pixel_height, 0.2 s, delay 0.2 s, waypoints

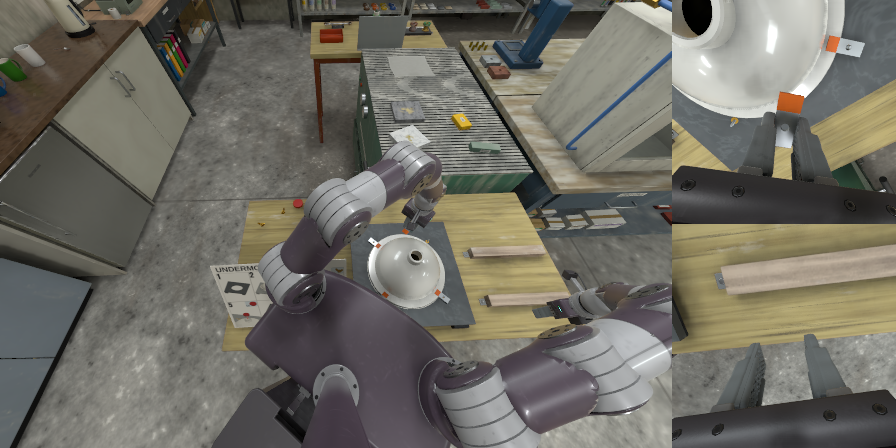R 691 786 112, 0 100 0, 99 0 11, 42. L 284 749 418, 0 100 0, -73 0 68, 21. Base. Head 34 60. Camera 941, 0 87 50, 100 0 0

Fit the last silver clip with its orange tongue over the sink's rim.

R544311154499500501500 L410225193500500500479 B547440499 E500500
